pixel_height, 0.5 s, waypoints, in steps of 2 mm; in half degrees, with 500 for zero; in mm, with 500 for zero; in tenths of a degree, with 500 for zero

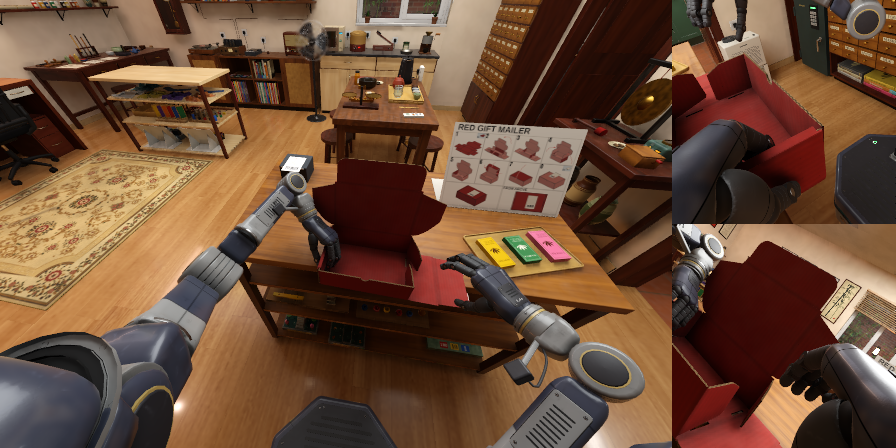R 270 463 265, -27 79 55, -29 -61 74, 71, tips 15 4 124, 21 89 125, 4 89 125, -12 90 122, -27 89 109. L -45 544 376, -9 90 -44, -92 9 38, 2, tips 21 -50 122, 21 -69 125, 4 -66 123, -12 -63 121, -28 -66 109. Base. Camera 1392, 0 71 70, 100 0 0

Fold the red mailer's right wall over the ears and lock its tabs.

R497327429507502541499t500500500i500500500m500500500r500500500l499502500 L319266419495498503498t501466476i499523492m500507498r500503499l501500500 B500500500
